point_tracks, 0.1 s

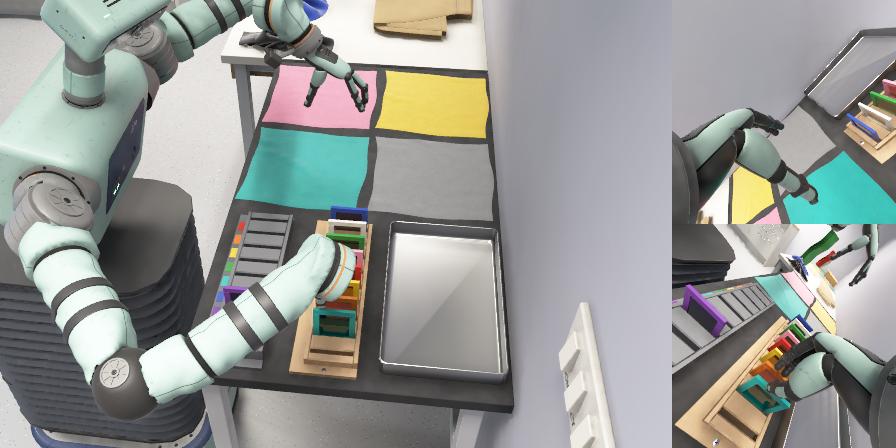R -21 115 1122, -1 71 70, 11 -70 71, 16, tips 12 25 105, 18 54 106, 3 54 105. L -2 -220 1290, 0 72 70, -99 -8 8, 81, tips 13 10 103, 18 -89 104, 3 -90 105. Base. Camera 973, 0 -72 -70
0: (321.6, 242.5, 1.038)
1: (320.5, 303.6, 1.109)
2: (323.3, 286.1, 1.135)
3: (0.012, 0.025, 0.105)
4: (0.018, 0.054, 0.106)
5: (0.003, 0.054, 0.105)
10: (333.6, 44.6, 1.206)
11: (306.6, 101.4, 1.294)
12: (361.1, 104.8, 1.286)
13: (0.013, 0.010, 0.103)
14: (0.018, -0.089, 0.104)
15: (0.003, -0.090, 0.105)
base: (0.000, 0.000, 0.000)

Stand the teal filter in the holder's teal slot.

0: (331.6, 249.0, 1.042)
1: (330.5, 309.8, 1.112)
2: (333.0, 292.4, 1.138)
3: (0.013, 0.025, 0.105)
10: (333.5, 44.7, 1.206)
11: (306.6, 101.4, 1.294)
12: (361.0, 104.9, 1.286)
